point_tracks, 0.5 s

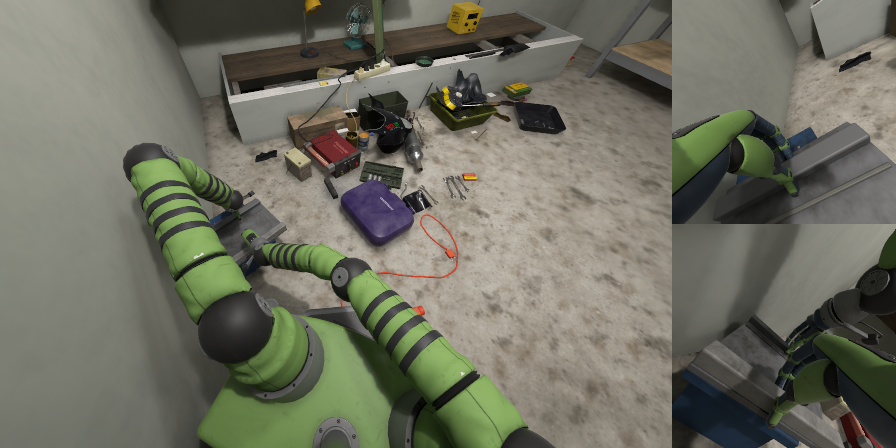R -338 82 1077, -8 22 97, -67 -74 11, 30, tips 15 14 147, 23 58 144, 6 60 145. L -457 -43 1168, -4 53 84, 71 61 -35, 30, tips 15 -23 148, 25 -67 146, 8 -68 147. Camera 1128, 0 -57 -82
0: (248.4, 237.6, 0.960)
1: (259.3, 246.6, 1.074)
2: (251.9, 237.9, 1.080)
3: (0.015, 0.014, 0.147)
4: (0.023, 0.058, 0.144)
5: (0.006, 0.060, 0.145)
10: (227.6, 197.6, 1.067)
11: (238.8, 217.0, 1.159)
12: (232.7, 210.5, 1.177)
13: (0.015, -0.023, 0.148)
14: (0.025, -0.067, 0.146)
15: (0.008, -0.068, 0.147)

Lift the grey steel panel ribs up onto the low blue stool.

0: (249.2, 238.0, 0.958)
1: (261.6, 248.8, 1.071)
2: (251.0, 236.3, 1.079)
3: (0.014, 0.004, 0.146)
4: (0.022, 0.072, 0.143)
5: (0.006, 0.073, 0.143)
10: (227.5, 197.3, 1.069)
11: (239.9, 217.9, 1.158)
12: (231.7, 209.2, 1.183)
13: (0.016, -0.011, 0.146)
14: (0.024, -0.075, 0.144)
15: (0.007, -0.075, 0.145)
